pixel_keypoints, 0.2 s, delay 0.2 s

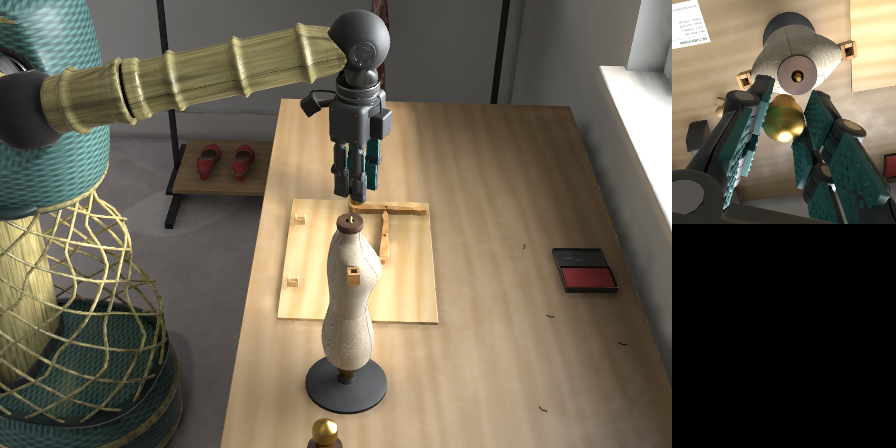R 31 -65 1403, 0 81 58, 48 -51 71, 27. Base. Camera 1220, 1 -81 -58

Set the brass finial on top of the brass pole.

R513354524510458530515449516 B500500500
